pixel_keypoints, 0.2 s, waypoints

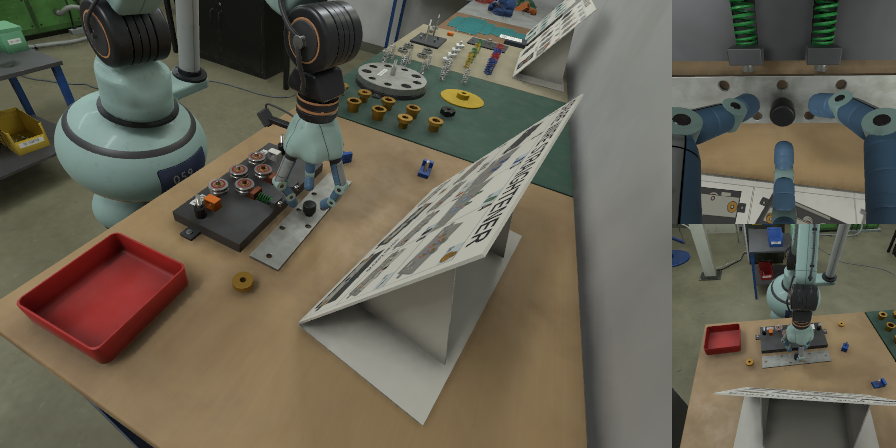R -46 -50 595, -12 72 68, 83 -30 47, 45, tips 0 -31 147, 27 15 147, -26 15 146. Base. Camera 423, 12 -72 -68

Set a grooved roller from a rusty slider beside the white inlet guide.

R471338488450439498482432483t500500500i501501499m500500500 B500500500
